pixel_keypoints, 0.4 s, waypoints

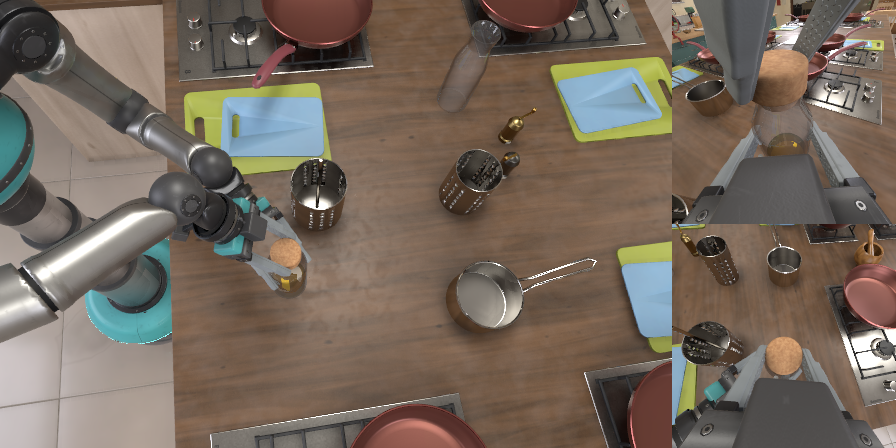R -84 49 771, 52 35 78, -10 93 -36, 50. L -87 84 856, 55 80 24, -74 60 -28, 68. Camera 1014, 7 -35 -93

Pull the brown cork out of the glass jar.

R398499479451513479446565483 L413489499436586500468546497
